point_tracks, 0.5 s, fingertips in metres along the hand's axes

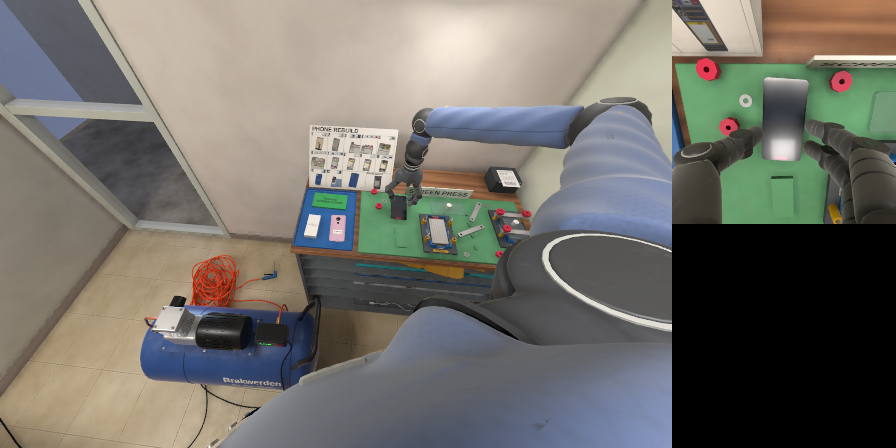R 290 -110 1098, 0 61 79, 99 13 -10, 53, tips 0 -38 177, 15 37 178, -15 37 178. Base. Head -28 52. Camera 878, 0 -61 -79
0: (406.7, 177.6, 1.003)
1: (392.2, 197.2, 1.102)
2: (408.9, 199.1, 1.095)
3 thumb: (0.000, -0.038, 0.177)
4 index: (0.015, 0.037, 0.178)
5 middle: (-0.015, 0.037, 0.178)
base: (0.000, 0.000, 0.000)
head: (-0.488, 0.907)

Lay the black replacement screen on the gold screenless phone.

0: (405.4, 183.0, 1.030)
1: (391.4, 201.6, 1.129)
2: (407.6, 203.5, 1.122)
3 thumb: (0.000, -0.039, 0.177)
head: (-0.487, 0.907)
